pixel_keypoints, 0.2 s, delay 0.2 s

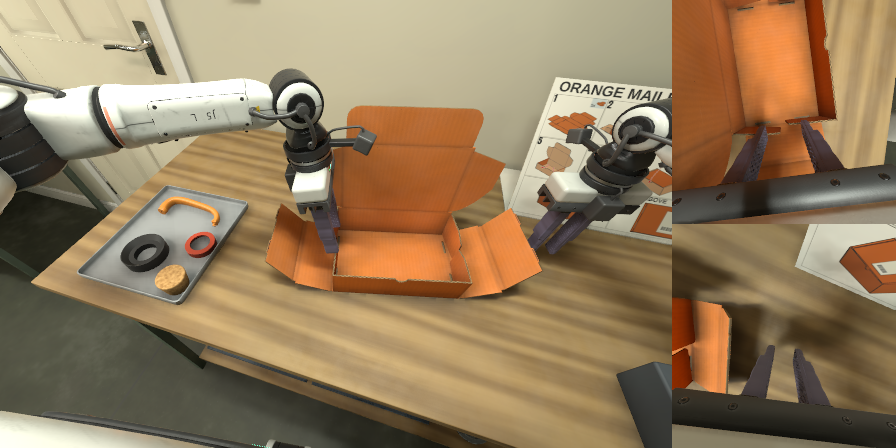R 412 43 553, 0 66 75, 100 5 -4, 30. L -7 19 535, 17 69 70, -6 72 -69, 55. Base. Head 9 49. Camera 1297, 0 -66 -75

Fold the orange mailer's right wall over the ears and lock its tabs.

R724462498664526500710529497 L482445512493541505497495513 B500500500 E500500
